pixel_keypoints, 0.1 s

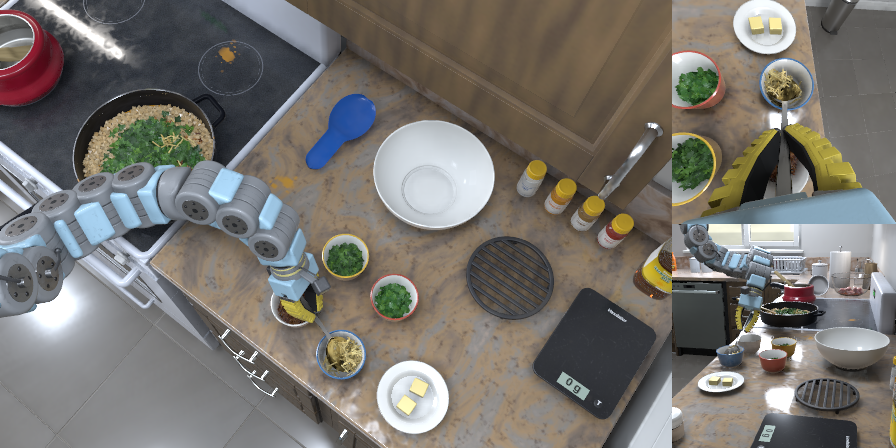R -47 169 1311, 26 71 66, -48 69 -55, 3. Base. Camera 1375, -1 -38 -92

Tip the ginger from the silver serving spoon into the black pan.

R456569500476626499473635501
